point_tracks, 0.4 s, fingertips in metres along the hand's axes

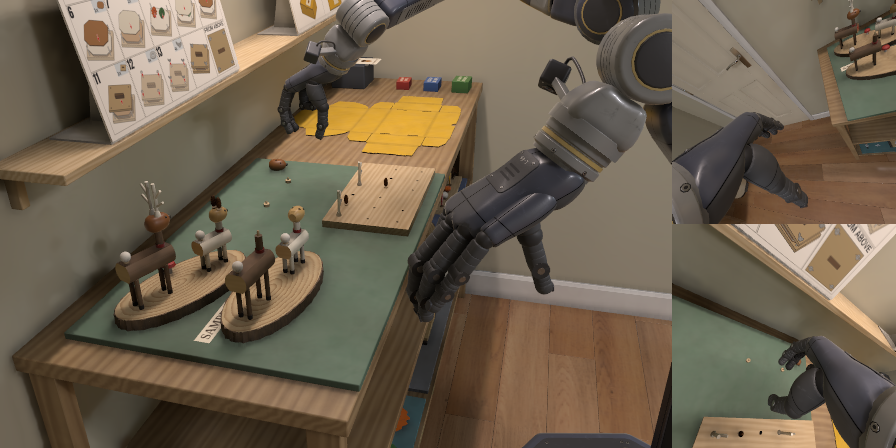R -56 -176 1219, 1 88 47, -82 -26 51, 48, tips 15 16 124, 24 78 125, 7 78 125, -10 40 66, -22 39 60. L 134 59 605, 4 89 46, 99 -9 9, 96, tips 15 12 123, 21 -106 124, 4 -106 125, -13 -107 122, -28 -104 102. Base. Camera 565, -3 -89 -45
0: (302.5, 63.2, 1.163)
1: (319.3, 131.3, 1.202)
2: (290.3, 124.4, 1.237)
3 thumb: (0.015, 0.016, 0.124)
4 index: (0.024, 0.078, 0.125)
5 middle: (0.007, 0.078, 0.125)
6 ring: (-0.010, 0.040, 0.066)
7 little: (-0.022, 0.039, 0.060)
10: (490.9, 166.2, 0.550)
11: (542.1, 281.3, 0.611)
12: (419.5, 293.6, 0.600)
13 thumb: (0.015, 0.012, 0.123)
14 index: (0.021, -0.106, 0.124)
15 middle: (0.004, -0.106, 0.125)
16 ring: (-0.013, -0.107, 0.122)
17 little: (-0.028, -0.104, 0.102)
base: (0.000, 0.000, 0.000)

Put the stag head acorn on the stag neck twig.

0: (306.4, 51.2, 1.250)
1: (321.1, 115.5, 1.287)
2: (296.0, 108.5, 1.326)
3 thumb: (0.016, 0.015, 0.124)
7 little: (-0.021, 0.039, 0.060)
10: (490.7, 166.0, 0.551)
11: (541.9, 281.1, 0.611)
12: (419.4, 293.4, 0.600)
